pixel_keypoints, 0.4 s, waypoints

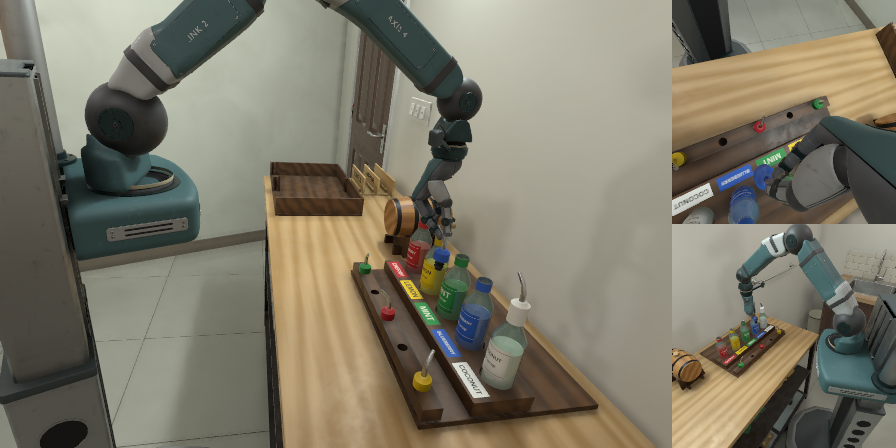R 202 13 738, 29 95 -12, -53 26 81, 0, tips 16 38 124, 17 56 126, 6 45 62. Base. Camera 540, 8 -92 -39

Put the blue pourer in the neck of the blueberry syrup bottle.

R642422472655513451648517456t502510497i501490496m500500500 B500500500
